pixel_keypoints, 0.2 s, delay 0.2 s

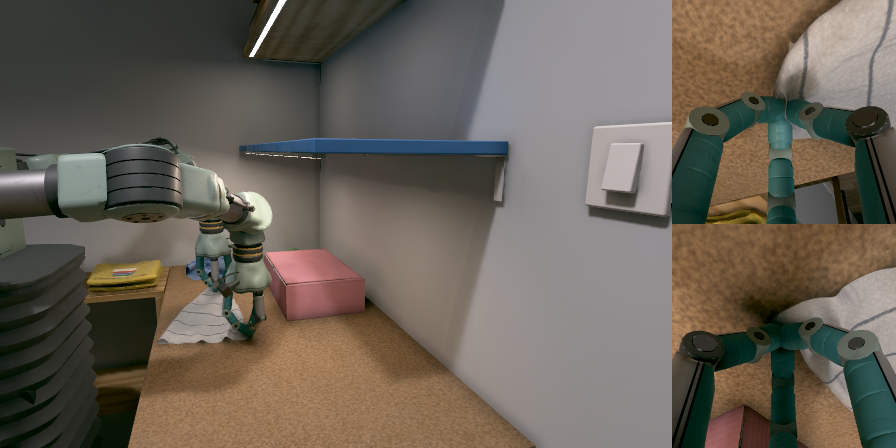R -182 215 868, -4 98 21, -69 -18 70, 0, tips 0 -8 143, 6 0 141, -9 4 143. L -312 162 1085, -2 97 26, 31 25 -92, 0, tips 0 10 144, 8 -2 144, -2 -4 142. Base. Camera 385, 1 -99 -17

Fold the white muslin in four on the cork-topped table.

R414562496418648493410641500t500516491i481492486m523488484 L377526500380595495379588505t500483489i477511483m516512485 B500500500
